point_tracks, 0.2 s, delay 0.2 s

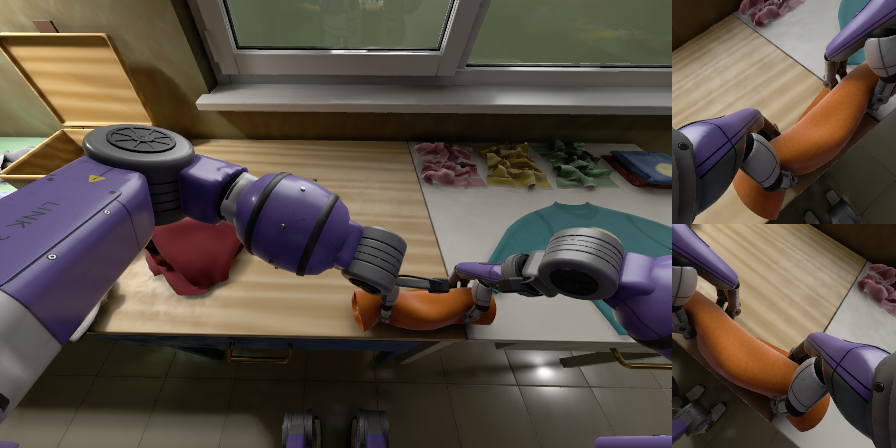R 253 171 460, -11 88 46, -17 -48 86, 33, tips 15 22 124, 21 68 125, 4 72 125, -12 65 121. L 102 171 460, 9 89 45, -21 46 -86, 33, tips 15 -23 124, 21 -70 126, 4 -71 125, -13 -65 122. Base. Head 0 53. Camera 1293, 0 -61 -79
0: (482.2, 258.9, 0.405)
1: (466.6, 316.7, 0.438)
2: (450.0, 296.2, 0.483)
3: (0.015, 0.022, 0.124)
4: (0.021, 0.068, 0.125)
5: (0.004, 0.072, 0.125)
6: (-0.012, 0.065, 0.121)
10: (385.8, 258.7, 0.406)
11: (384.5, 317.0, 0.437)
12: (385.1, 297.0, 0.483)
13: (0.015, -0.023, 0.124)
14: (0.021, -0.070, 0.126)
15: (0.004, -0.071, 0.125)
16: (-0.013, -0.065, 0.122)
base: (0.000, 0.000, 0.000)
head: (0.000, 0.919)

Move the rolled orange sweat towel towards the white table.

0: (464.7, 244.4, 0.449)
1: (461.0, 304.3, 0.456)
2: (444.3, 290.3, 0.505)
3: (0.015, 0.023, 0.124)
5: (0.004, 0.073, 0.125)
10: (384.1, 244.2, 0.450)
11: (382.5, 303.9, 0.457)
12: (383.3, 290.5, 0.505)
13: (0.015, -0.024, 0.124)
14: (0.021, -0.069, 0.125)
16: (-0.013, -0.065, 0.121)
